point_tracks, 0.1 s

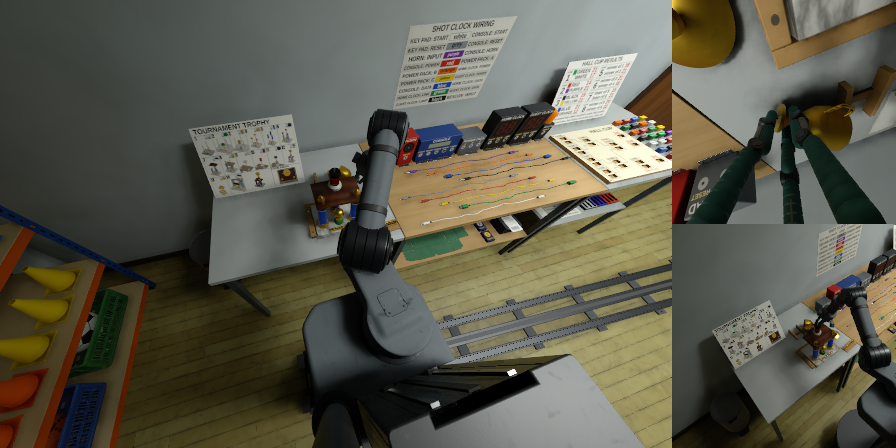R 99 -209 1063, -22 19 96, -79 53 -29, 23. Base. Head -17 56. Camera 1564, 0 -56 -83
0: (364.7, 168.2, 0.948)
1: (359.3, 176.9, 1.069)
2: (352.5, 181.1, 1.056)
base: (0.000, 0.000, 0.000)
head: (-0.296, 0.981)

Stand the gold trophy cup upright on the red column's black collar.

0: (365.8, 161.1, 0.916)
1: (359.6, 171.2, 1.036)
2: (353.5, 174.9, 1.026)
